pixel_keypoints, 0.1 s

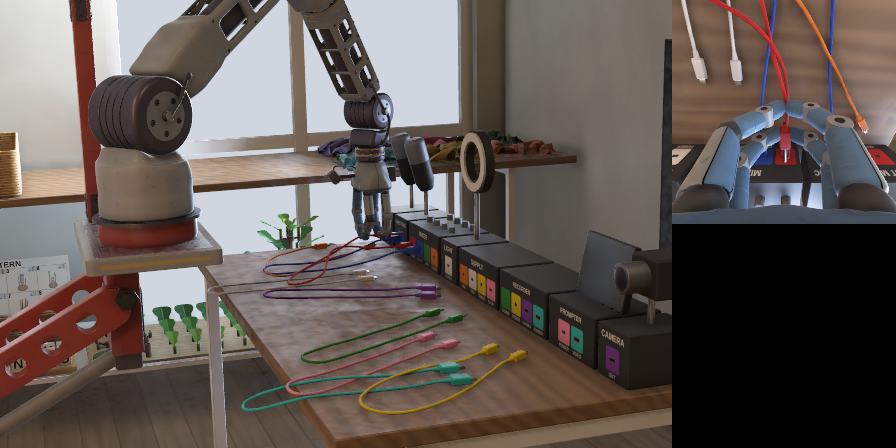R 75 18 2210, 4 98 20, -31 -18 93, 0, tips 18 -6 145, 18 9 145, -18 12 146, -18 -10 146. Base. Camera 527, -3 -98 -20

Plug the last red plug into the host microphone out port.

R523420524527505524523502524t500533475i500454461m500450459r500548459 B500500500
